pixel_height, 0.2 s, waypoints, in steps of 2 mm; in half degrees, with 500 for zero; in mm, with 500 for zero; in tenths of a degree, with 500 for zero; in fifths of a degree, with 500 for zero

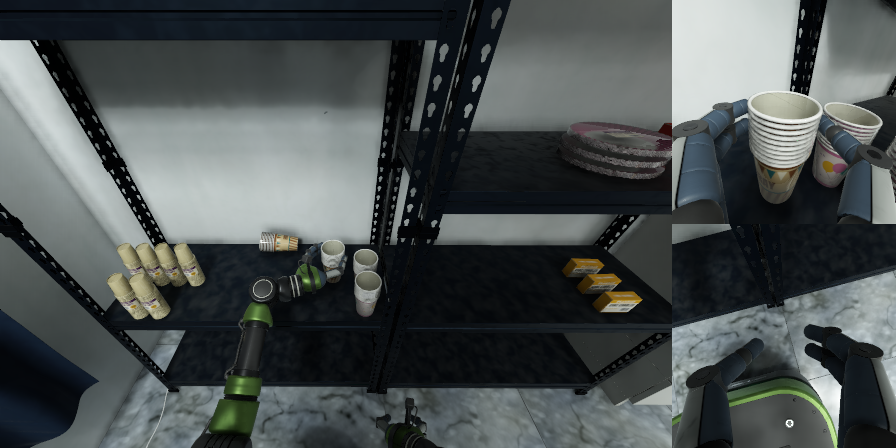R 172 845 214, 12 84 52, 98 -3 -18, 44, tips 0 -31 145, 12 30 146, -12 31 146. L -13 571 576, 53 1 85, 85 0 -53, 70, tips 0 43 145, 12 -43 147, -12 -43 147. Base. Head 0 38. Camera 1277, 0 62 79, 100 0 0

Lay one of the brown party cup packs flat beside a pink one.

R399420216500500500501t500500500i500499500m500500500 L332255350499500500485t500484498i500513499m500514499
